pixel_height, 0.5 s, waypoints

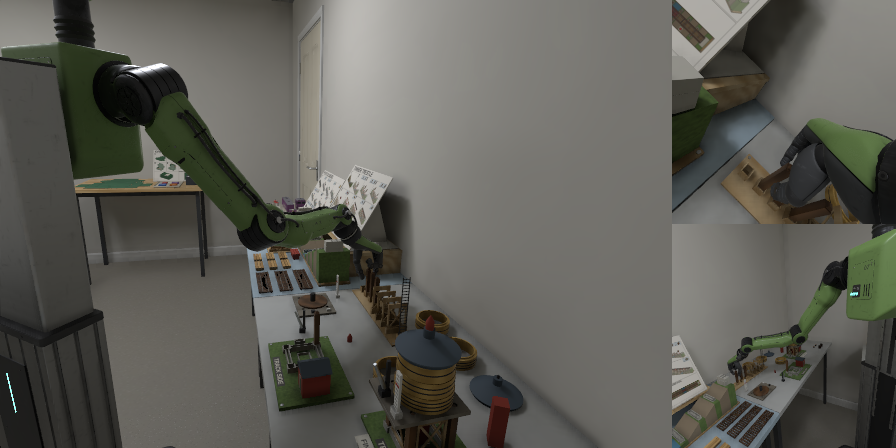R 114 445 1068, 8 100 -6, 91 -5 41, 14, tips 15 26 124, 15 67 126, 6 44 74, -10 40 66. Base. Camera 524, 1 26 97, 100 -3 0

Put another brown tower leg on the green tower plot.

R367273080500500500488t500508500i501490500m500500500r500500499 B500500500
